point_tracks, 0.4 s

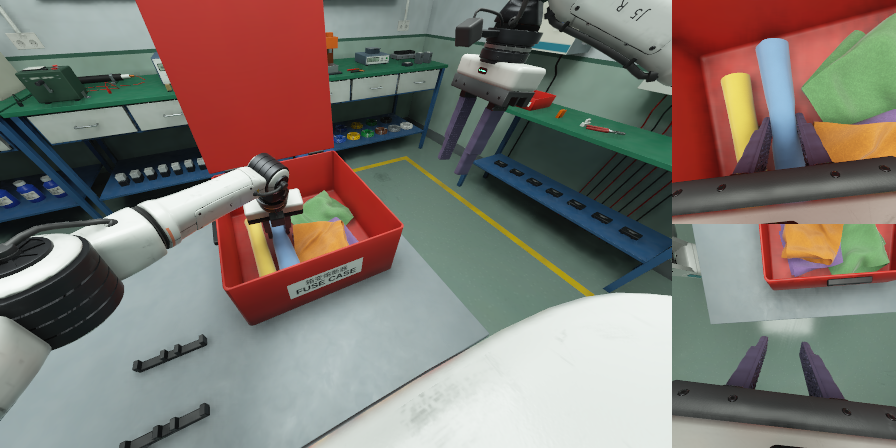R 239 -129 455, -7 73 68, -21 -68 70, 51. L -167 22 650, -15 45 88, 94 -22 27, 37. Base. Head -25 45. Camera 1302, 0 -71 -71
0: (484.0, 93.0, 0.373)
1: (463.4, 168.3, 0.430)
2: (443.3, 151.5, 0.480)
10: (273.9, 209.8, 0.545)
11: (287.4, 228.3, 0.658)
12: (267.6, 232.9, 0.642)
base: (0.000, 0.000, 0.000)
head: (-0.436, 0.786)

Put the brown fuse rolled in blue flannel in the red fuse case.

0: (484.1, 93.0, 0.373)
1: (463.5, 168.2, 0.430)
2: (443.4, 151.5, 0.479)
10: (274.1, 210.1, 0.545)
11: (289.3, 228.1, 0.660)
12: (265.7, 233.6, 0.642)
